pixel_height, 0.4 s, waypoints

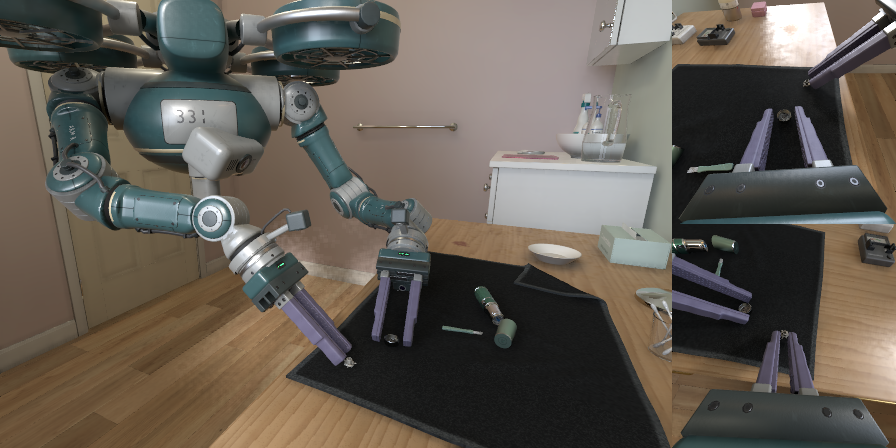R 4 267 403, 68 68 -27, -36 0 -93, 11. L 81 273 449, -25 54 -81, -96 0 30, 32. Camera 291, 0 25 97, 100 0 0

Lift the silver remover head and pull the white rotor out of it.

R337346027500500500511 L392330021500500500500
